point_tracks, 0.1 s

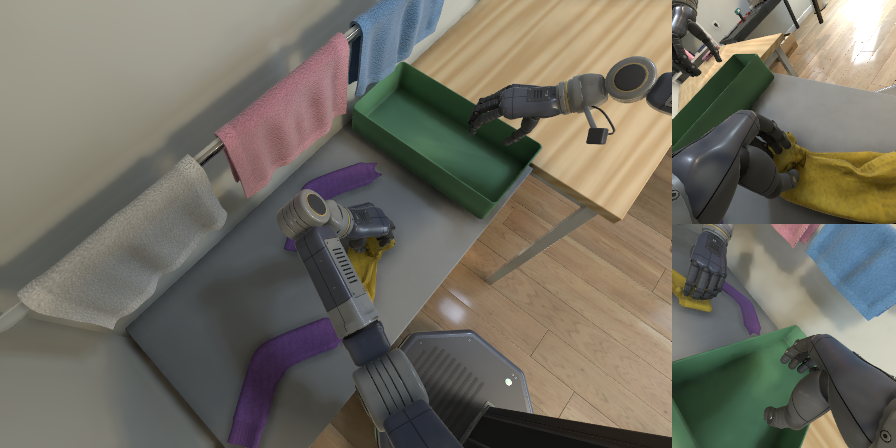R 329 -190 772, -23 33 92, -94 -31 -12, 64, tips 15 7 124, 21 86 125, 4 86 125, -13 87 122, -27 89 109. L 78 45 791, 11 43 90, -93 37 -7, 30, tips 15 -24 124, 21 -69 125, 4 -70 125, -13 -67 122, -27 -70 110. Camera 775, -3 -40 -92
0: (531.4, 96.4, 0.661)
1: (508.1, 139.8, 0.777)
2: (472.7, 126.2, 0.766)
3: (0.015, 0.007, 0.124)
4: (0.021, 0.086, 0.125)
5: (0.004, 0.086, 0.125)
6: (-0.013, 0.087, 0.122)
7: (-0.027, 0.089, 0.109)
10: (369.7, 219.3, 0.684)
11: (360.2, 247.9, 0.790)
12: (381.5, 239.2, 0.793)
13: (0.015, -0.024, 0.124)
14: (0.021, -0.069, 0.125)
15: (0.004, -0.070, 0.125)
16: (-0.013, -0.067, 0.122)
17: (-0.027, -0.070, 0.110)

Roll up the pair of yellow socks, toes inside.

0: (531.4, 96.4, 0.661)
1: (508.0, 139.8, 0.777)
2: (472.8, 126.2, 0.766)
5: (0.004, 0.085, 0.125)
10: (369.6, 219.4, 0.684)
11: (361.7, 247.4, 0.790)
12: (379.9, 240.0, 0.793)
13: (0.015, -0.027, 0.124)
14: (0.021, -0.064, 0.125)
15: (0.004, -0.065, 0.125)
16: (-0.013, -0.064, 0.122)
17: (-0.027, -0.066, 0.110)
